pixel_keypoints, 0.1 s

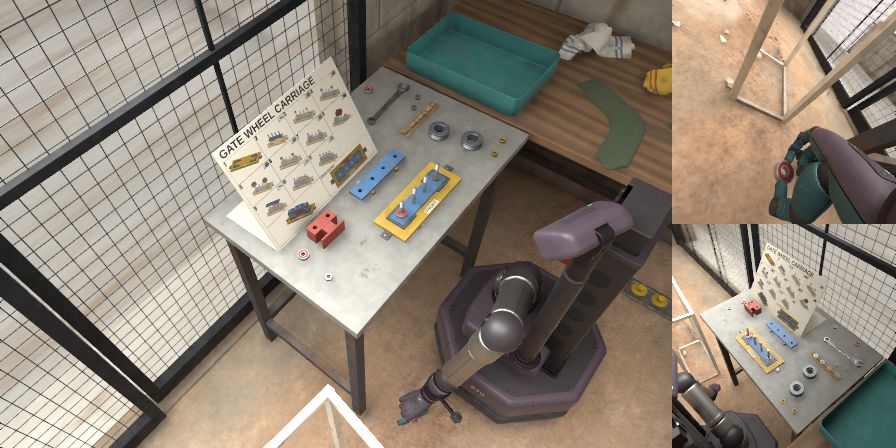R 247 629 1667, 6 58 81, -92 35 -19, 14, tips 17 26 107, 17 66 108, 7 45 63, -10 43 56, -22 42 51. Base. Camera 1883, -6 -58 -81

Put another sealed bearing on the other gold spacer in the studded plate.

R578768486579783486573787487t500506497i501492497m500500500r500500500l501499501 B500500500
